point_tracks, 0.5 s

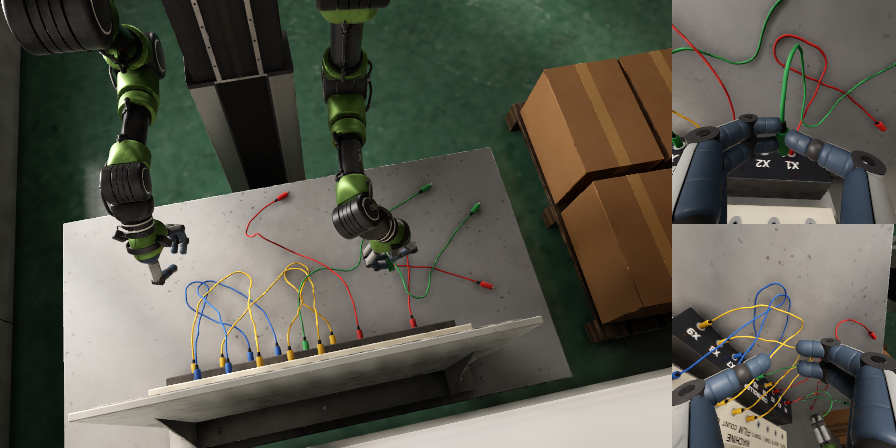R -344 80 1143, 25 41 88, 15 -91 38, 24, tips 0 -21 129, 12 20 131, -12 19 130. L 124 89 1229, 6 53 84, 97 -21 6, 3, tips 0 9 126, 12 -11 130, -12 -11 131. Base. Camera 2153, 0 -38 -93
0: (146.1, 238.5, 1.038)
1: (174.5, 269.0, 1.135)
2: (179.9, 250.1, 1.152)
3: (0.000, -0.021, 0.129)
4: (0.012, 0.020, 0.131)
5: (-0.012, 0.019, 0.130)
10: (389.0, 234.7, 1.128)
11: (392.6, 259.9, 1.230)
12: (383.0, 262.1, 1.228)
13: (0.000, 0.009, 0.126)
14: (0.012, -0.011, 0.130)
15: (-0.012, -0.011, 0.131)
base: (0.000, 0.000, 0.000)

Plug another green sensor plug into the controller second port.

0: (146.1, 238.8, 1.038)
1: (174.5, 269.3, 1.135)
2: (179.9, 250.3, 1.152)
3: (0.000, -0.022, 0.129)
5: (-0.012, 0.020, 0.130)
10: (384.8, 283.4, 1.168)
11: (386.8, 304.9, 1.269)
12: (378.6, 305.6, 1.269)
13: (0.000, -0.005, 0.116)
14: (0.012, 0.003, 0.122)
15: (-0.012, 0.005, 0.122)
